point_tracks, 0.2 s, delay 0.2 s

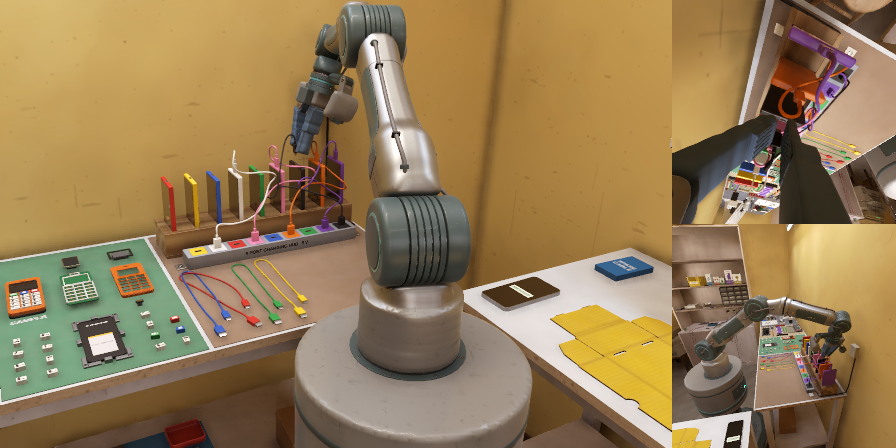R -80 -177 1505, -31 94 15, 57 31 -76, 11. Base. Camera 622, 3 -92 -39
0: (316.4, 97.6, 1.487)
1: (297.3, 145.9, 1.517)
2: (304.3, 148.7, 1.493)
base: (0.000, 0.000, 0.000)

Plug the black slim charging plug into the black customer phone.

0: (317.6, 100.9, 1.485)
1: (299.0, 149.3, 1.516)
2: (304.8, 151.9, 1.496)
